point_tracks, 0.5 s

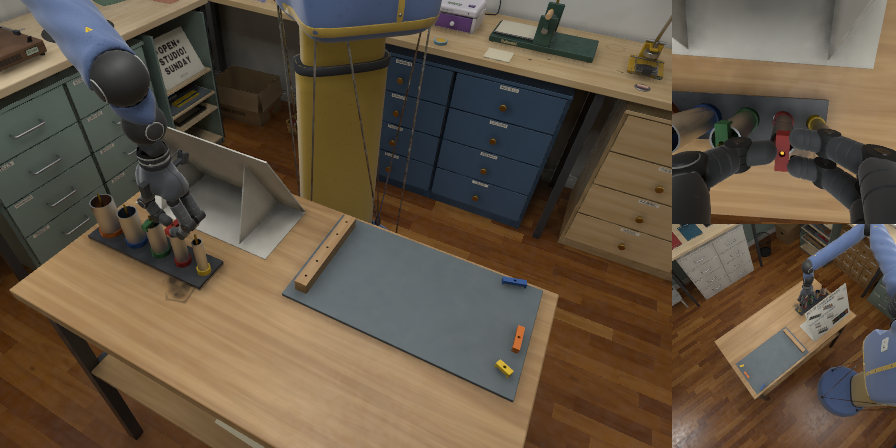R -354 8 1026, -3 72 70, 89 34 -31, 10, tips 0 -19 158, 15 14 160, -15 14 160. Base. Camera 853, 3 -72 -70
0: (161.4, 184.2, 0.942)
1: (168.5, 224.2, 1.030)
2: (179.3, 228.9, 1.021)
3: (0.000, -0.019, 0.158)
4: (0.015, 0.014, 0.160)
5: (-0.015, 0.014, 0.160)
base: (0.000, 0.000, 0.000)

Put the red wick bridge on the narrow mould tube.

0: (162.9, 189.7, 0.952)
1: (171.6, 229.6, 1.038)
2: (178.7, 232.7, 1.032)
3: (0.000, -0.016, 0.157)
4: (0.015, 0.012, 0.159)
5: (-0.015, 0.012, 0.159)
